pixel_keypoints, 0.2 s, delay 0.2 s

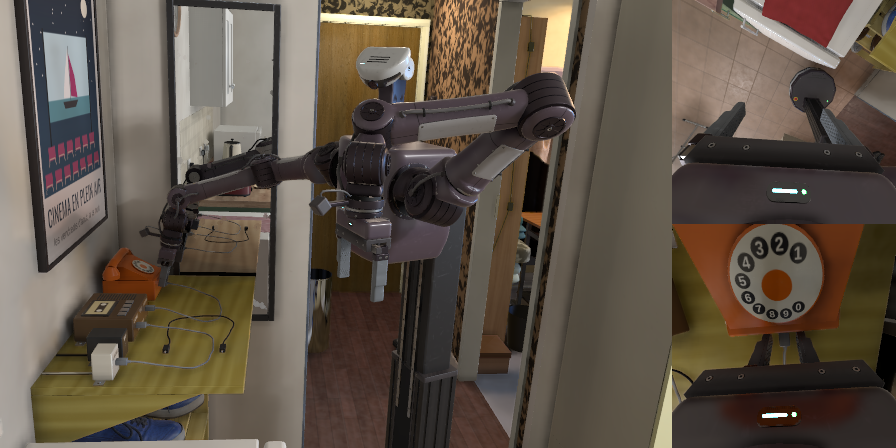R -557 182 1870, -25 94 23, -10 -26 96, 34. L 41 100 1007, -4 96 26, -45 -25 86, 110. Base. Camera 732, 5 -96 -26

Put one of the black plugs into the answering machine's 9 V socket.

R341516493331572493334563493 L526485500505567500541604500 B500500500
